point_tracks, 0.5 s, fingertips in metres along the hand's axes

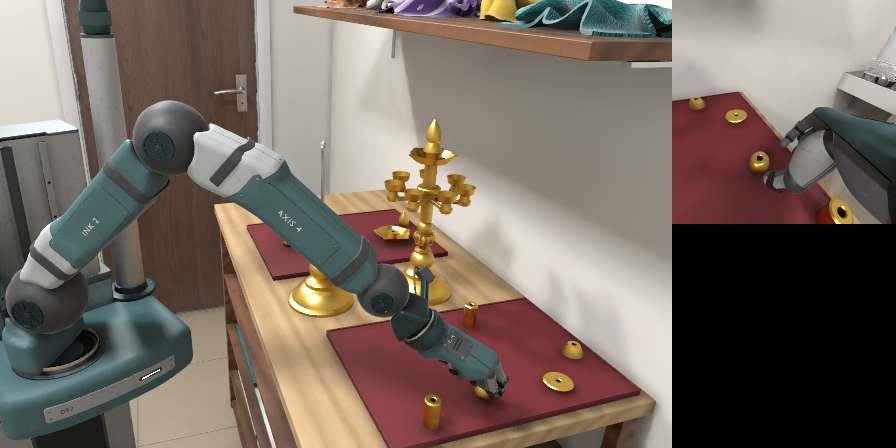R 225 249 870, 30 66 69, 77 26 -58, 28, tips 15 17 124, 15 77 125, 6 44 75. Base. Camera 619, 3 -92 -39
0: (467.3, 342.4, 0.787)
1: (463.8, 374.9, 0.884)
2: (492.0, 387.8, 0.856)
3 thumb: (0.015, 0.017, 0.124)
4 index: (0.015, 0.077, 0.125)
5 middle: (0.006, 0.044, 0.075)
base: (0.000, 0.000, 0.000)

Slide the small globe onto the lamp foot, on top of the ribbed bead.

0: (473.7, 349.7, 0.815)
1: (468.7, 380.3, 0.912)
2: (496.8, 392.5, 0.885)
